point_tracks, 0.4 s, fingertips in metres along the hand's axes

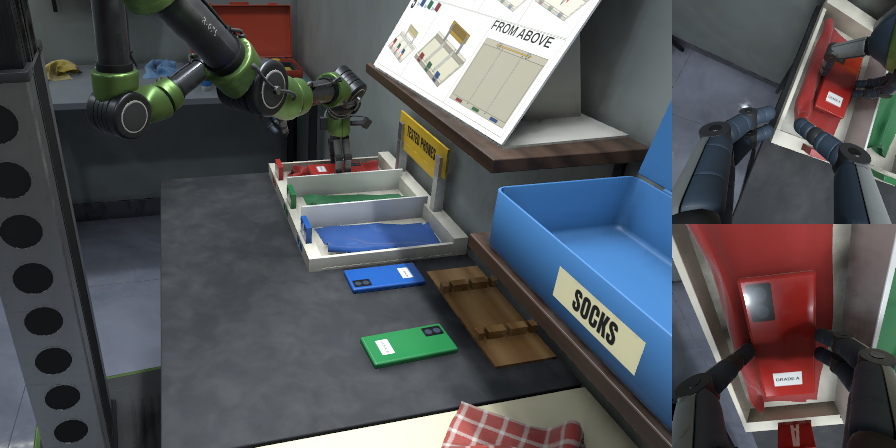R 4 -150 1510, -1 89 46, 24 45 -86, 64, tips 0 -40 145, 12 41 146, -12 41 146. L -145 -251 1523, 45 72 52, 52 26 -81, 21, tips 0 20 145, 12 -18 146, -12 -18 146. Base. Camera 625, 3 -88 -47
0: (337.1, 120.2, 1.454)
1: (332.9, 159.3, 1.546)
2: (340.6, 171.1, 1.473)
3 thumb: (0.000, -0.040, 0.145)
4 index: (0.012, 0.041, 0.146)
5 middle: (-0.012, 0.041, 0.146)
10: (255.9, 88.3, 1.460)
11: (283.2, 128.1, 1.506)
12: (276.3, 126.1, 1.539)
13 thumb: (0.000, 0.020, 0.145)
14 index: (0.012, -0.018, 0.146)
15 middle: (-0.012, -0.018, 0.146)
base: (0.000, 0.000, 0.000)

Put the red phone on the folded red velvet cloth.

0: (336.7, 122.3, 1.457)
1: (333.2, 162.1, 1.542)
2: (339.5, 172.0, 1.482)
3 thumb: (0.000, -0.017, 0.140)
4 index: (0.012, 0.021, 0.143)
5 middle: (-0.012, 0.021, 0.143)
10: (255.9, 88.2, 1.460)
11: (283.2, 128.1, 1.506)
12: (276.2, 126.0, 1.539)
15 middle: (-0.012, -0.019, 0.147)
